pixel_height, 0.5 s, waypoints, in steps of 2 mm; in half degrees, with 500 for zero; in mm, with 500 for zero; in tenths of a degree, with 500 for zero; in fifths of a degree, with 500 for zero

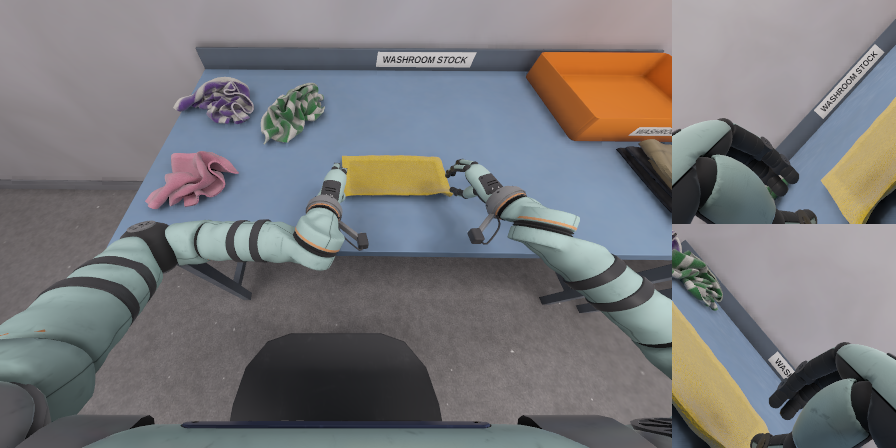R 272 411 340, -14 81 56, -25 -58 77, 23, tips 13 21 104, 18 56 105, 4 57 105. L 8 405 326, 9 80 60, -12 60 -79, 23, tips 13 -21 104, 18 -57 105, 3 -56 105. Base. Head 0 49. Camera 1274, 0 87 49, 100 0 0

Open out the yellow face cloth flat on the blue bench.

R457162450467456487499t500499500i500500500m500500500 L319174453476513504501t499501500i500500500m500500500 B500500500
